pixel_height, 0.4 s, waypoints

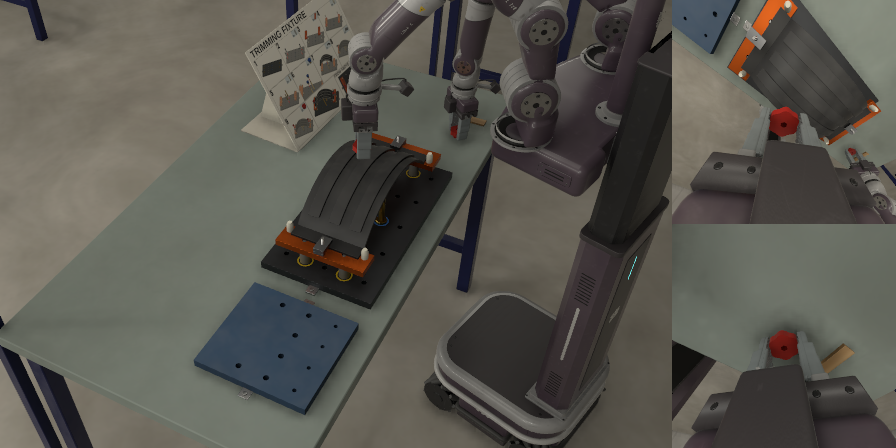R 337 1300 1724, 0 100 0, -35 0 94, 38. L 56 1019 1297, 0 100 -1, -6 1 100, 39. Base. Camera 1320, 0 69 72, 100 0 0

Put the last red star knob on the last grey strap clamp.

R452122058500470500489 L356156281500453500488 B500500500
